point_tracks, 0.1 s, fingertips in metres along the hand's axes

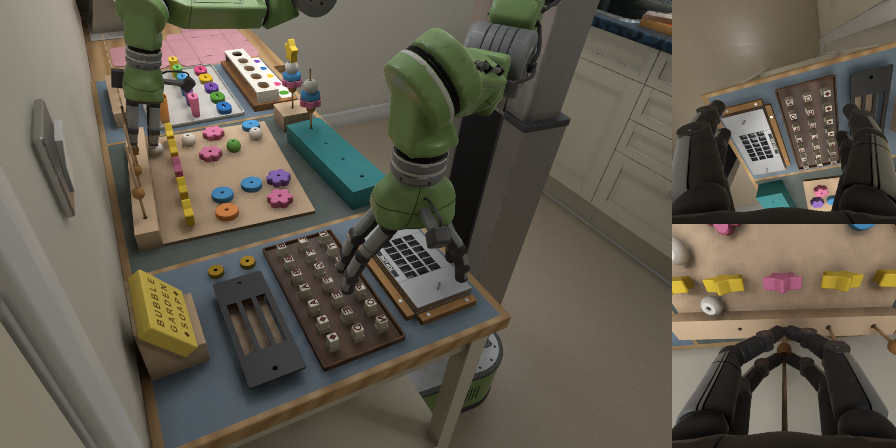R -379 -165 918, -24 80 55, 36 60 -72, 0, tips 19 -7 147, 18 8 147, -18 9 147, -18 -9 147. L 85 59 607, -2 77 64, -99 8 -13, 126, tips 18 74 147, 18 -74 147, -18 -74 147, -18 74 147. Base. Camera 576, 2 -77 -64
0: (142.4, 79.3, 0.852)
1: (141.0, 136.3, 0.925)
2: (141.6, 141.1, 0.911)
3 thumb: (0.019, -0.007, 0.147)
4 index: (0.018, 0.008, 0.147)
5 middle: (-0.018, 0.009, 0.147)
6 ring: (-0.018, -0.009, 0.147)
10: (412.8, 193.1, 0.530)
11: (345.5, 274.0, 0.597)
12: (455.0, 262.9, 0.617)
13 thumb: (0.018, 0.074, 0.147)
14 index: (0.018, -0.074, 0.147)
15 middle: (-0.018, -0.074, 0.147)
16 ring: (-0.018, 0.074, 0.147)
base: (0.000, 0.000, 0.000)

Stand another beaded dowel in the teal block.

0: (142.6, 79.3, 0.852)
1: (141.1, 136.3, 0.925)
2: (141.7, 141.1, 0.911)
3 thumb: (0.019, -0.005, 0.146)
4 index: (0.018, 0.004, 0.145)
5 middle: (-0.018, 0.004, 0.145)
6 ring: (-0.018, -0.004, 0.145)
10: (412.8, 193.1, 0.530)
11: (345.5, 274.0, 0.597)
12: (454.9, 263.0, 0.617)
